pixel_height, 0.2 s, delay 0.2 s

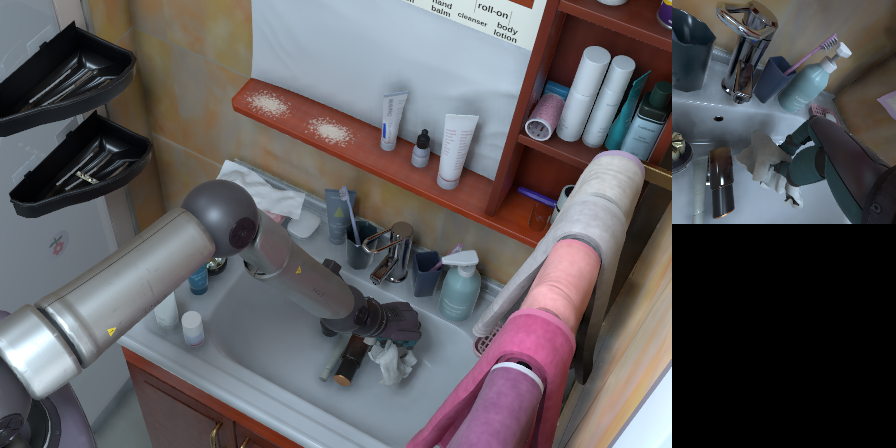R 159 1401 791, 0 100 0, 90 0 44, 0, tips 14 36 124, 24 48 125, 6 51 126, -10 43 56, -22 42 51. Camera 1542, 3 80 60, 100 -4 0

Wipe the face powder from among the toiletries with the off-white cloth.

R386320183501494506500t507545474i492479488m497477485r500500501l500500500
